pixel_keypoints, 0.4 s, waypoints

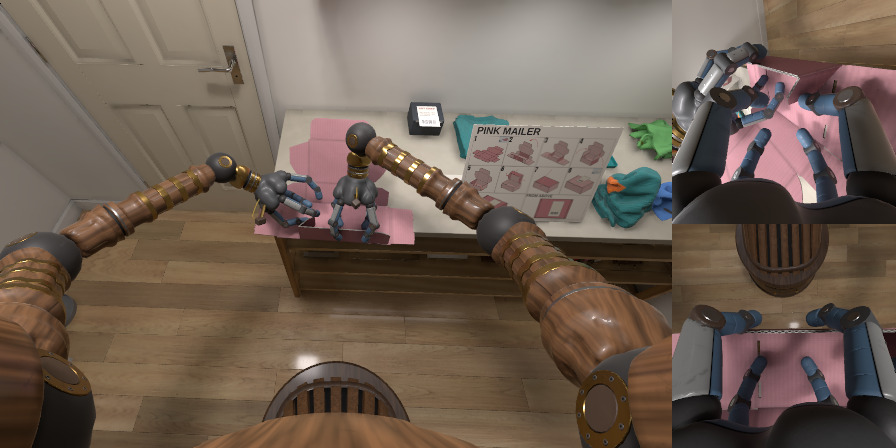R 51 17 953, -5 86 51, -66 -41 63, 90, tips 0 -55 179, 55 0 179, -1 55 179, -53 0 178. L -79 -50 956, 81 36 46, -47 87 16, 65, tips 0 41 178, 43 0 179, 0 -43 179, -43 0 179. Base. Head 0 58. Camera 1677, 0 -53 -85

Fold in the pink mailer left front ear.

R519458510529523503502499509t500501500i500500499m499507502r478506504 L444454498472497499485458498t500500500i500500499m500500499r499500499 B500500500
